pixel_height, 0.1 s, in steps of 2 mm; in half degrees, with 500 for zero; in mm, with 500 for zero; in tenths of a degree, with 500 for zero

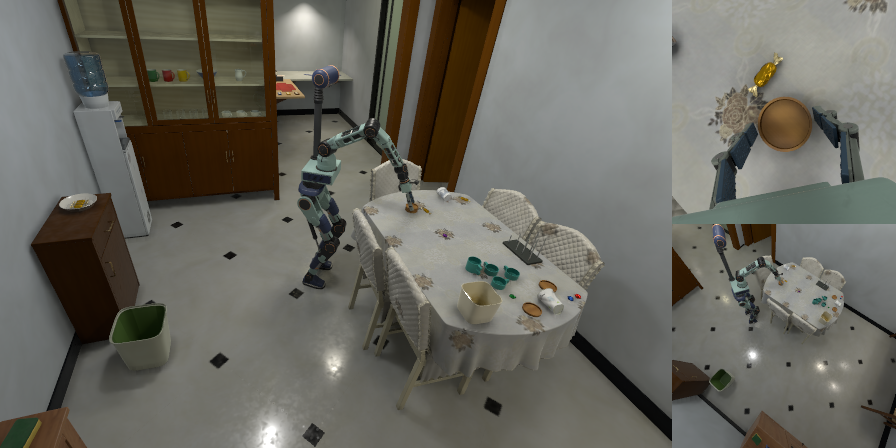R 601 1215 2138, 41 91 -10, -24 1 -97, 97. Base. Camera 2031, 3 55 83, 100 -6 0

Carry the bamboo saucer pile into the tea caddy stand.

R411202415500500501500 B500500500
